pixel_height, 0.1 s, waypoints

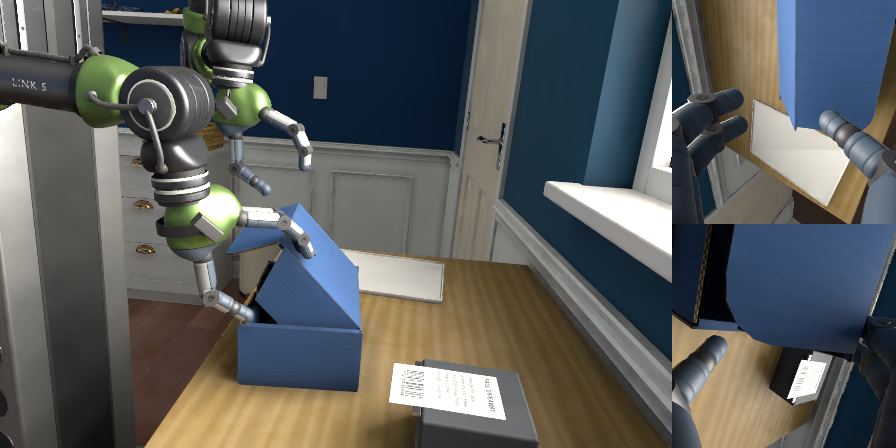R -65 230 566, 66 69 30, 61 -73 31, 90, tips 0 -54 146, 12 53 146, -12 52 147. L -74 132 747, 58 81 -10, -80 59 13, 57, tips 0 37 145, 12 -39 146, -12 -36 146. Base. Camera 378, 2 27 96, 100 -6 0

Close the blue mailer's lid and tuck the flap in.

R271278147500500500499t500500500i500497500m500500500 L277183235501489508501t500501500i500503500m500500500 B501500500
